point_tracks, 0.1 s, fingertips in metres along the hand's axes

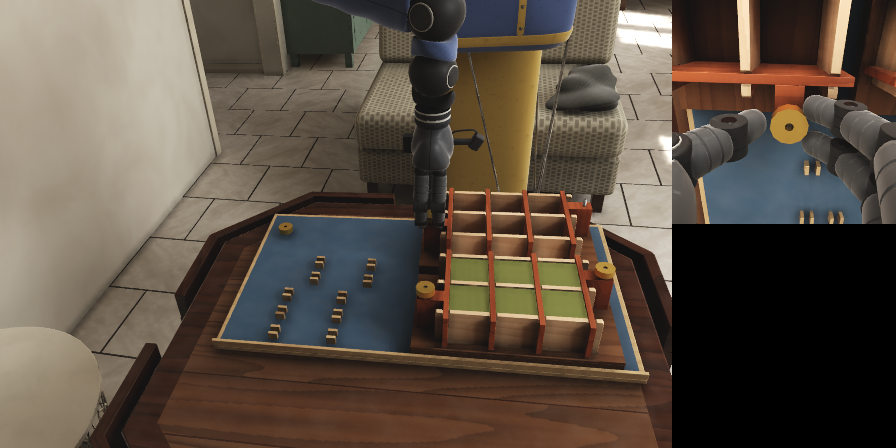R 176 -25 1111, 8 82 57, -21 57 -80, 28, tips 0 -25 176, 15 24 178, -15 26 178. Camera 1493, -8 -82 -57
0: (431.4, 151.6, 1.044)
1: (431.8, 202.6, 1.130)
2: (429.7, 216.9, 1.092)
3 thumb: (0.000, -0.025, 0.176)
4 index: (0.015, 0.024, 0.178)
5 middle: (-0.015, 0.026, 0.178)

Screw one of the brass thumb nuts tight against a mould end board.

0: (431.5, 151.3, 1.044)
1: (431.1, 202.0, 1.132)
2: (430.8, 216.7, 1.092)
4 index: (0.015, 0.025, 0.178)
5 middle: (-0.015, 0.025, 0.178)
